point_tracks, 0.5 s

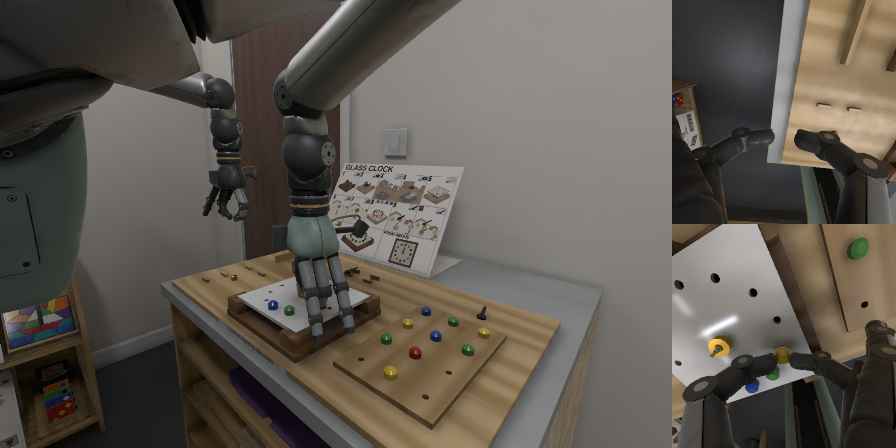R -39 127 510, 0 98 21, 43 19 -88, 11, tips 0 -16 129, 23 86 142, 0 13 131, -23 82 143. L -272 -10 845, 0 98 21, 75 14 -64, 18, tips 0 19 129, 23 -103 129, 0 -17 130, -23 -102 129. Base. Camera 303, 0 -98 -22
0: (309.2, 229.2, 0.485)
1: (307.1, 298.4, 0.524)
2: (314.0, 306.3, 0.497)
3: (0.000, -0.016, 0.129)
4: (0.023, 0.086, 0.142)
5: (0.000, 0.013, 0.131)
6: (-0.023, 0.082, 0.143)
10: (229.0, 173.4, 0.819)
11: (236.2, 220.2, 0.833)
12: (228.4, 218.3, 0.857)
13: (0.000, 0.019, 0.129)
14: (0.023, -0.103, 0.129)
15: (0.000, -0.017, 0.130)
16: (-0.023, -0.102, 0.129)
base: (0.000, 0.000, 0.000)

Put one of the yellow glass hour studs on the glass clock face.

0: (308.3, 233.3, 0.486)
1: (307.4, 303.5, 0.520)
2: (311.9, 308.8, 0.502)
3: (0.000, -0.012, 0.127)
5: (0.000, 0.007, 0.128)
10: (228.9, 173.6, 0.820)
11: (236.1, 220.3, 0.833)
12: (228.3, 218.4, 0.857)
15: (0.000, -0.016, 0.130)
16: (-0.023, -0.103, 0.129)
